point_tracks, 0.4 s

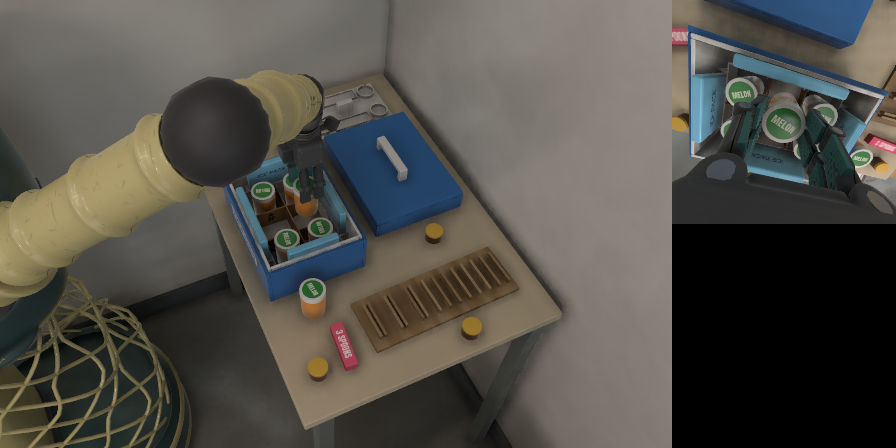R -62 -85 1328, 0 60 80, 41 73 -55, 50. Base. Camera 1161, 0 -61 -79
0: (302.7, 141.3, 1.233)
1: (298.7, 170.5, 1.348)
2: (311.6, 194.0, 1.309)
base: (0.000, 0.000, 0.000)

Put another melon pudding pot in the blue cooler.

0: (303.9, 148.3, 1.253)
1: (300.7, 178.1, 1.365)
2: (311.7, 198.1, 1.332)
